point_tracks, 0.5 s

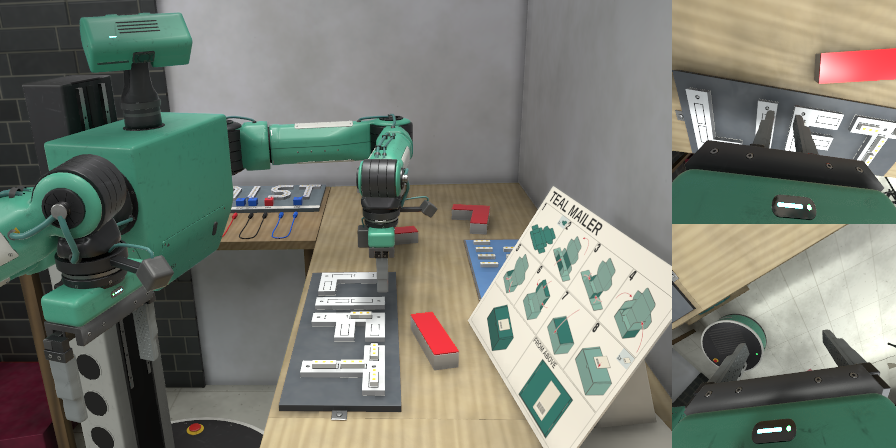R -243 168 701, 4 94 34, -35 33 -87, 110. L 91 112 1242, 4 94 34, -7 34 -94, 28. Base. Camera 606, -4 -94 -34
0: (95.1, 276.3, 0.660)
1: (149.6, 346.3, 0.757)
2: (71.2, 410.8, 0.644)
10: (380.4, 222.6, 1.201)
11: (381.6, 286.0, 1.219)
12: (381.8, 275.5, 1.264)
base: (0.000, 0.000, 0.000)

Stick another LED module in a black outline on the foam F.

0: (95.1, 276.6, 0.660)
1: (149.6, 346.7, 0.758)
2: (71.1, 411.1, 0.644)
10: (428.3, 205.7, 1.278)
11: (428.6, 265.5, 1.296)
12: (427.3, 256.2, 1.342)
